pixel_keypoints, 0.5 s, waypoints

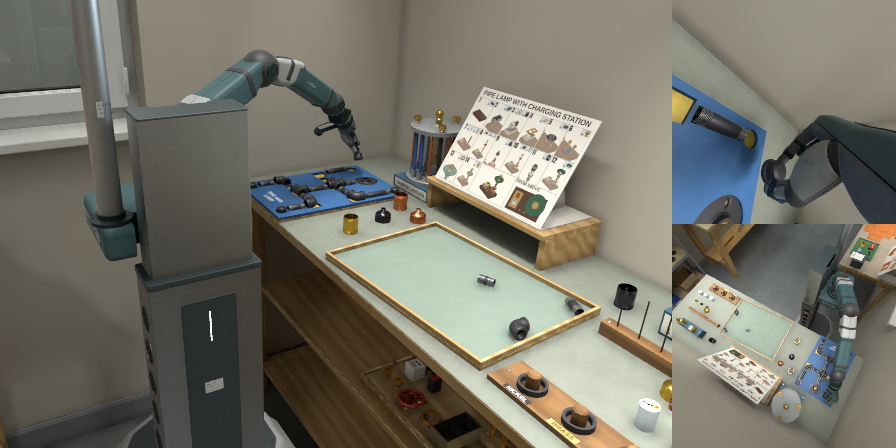R 75 -239 2119, 44 84 32, 7 -38 92, 14, tips 16 27 124, 15 66 125, 6 45 63. Base. Camera 743, 3 -91 -41

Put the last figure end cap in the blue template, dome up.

R505347500521395503521393497t501514496i502487496m500500500 B518500500
